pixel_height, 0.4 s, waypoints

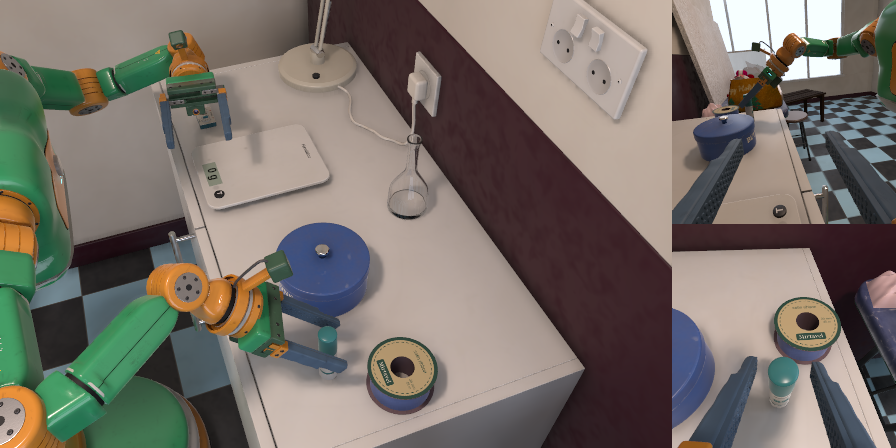R -5 697 438, 73 67 11, 15 1 -99, 52. L -221 644 792, 23 7 -97, -97 0 -24, 80. Camera 771, 0 73 68, 100 0 0

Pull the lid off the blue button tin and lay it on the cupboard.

R327319118500498500500 L198135127500500500500
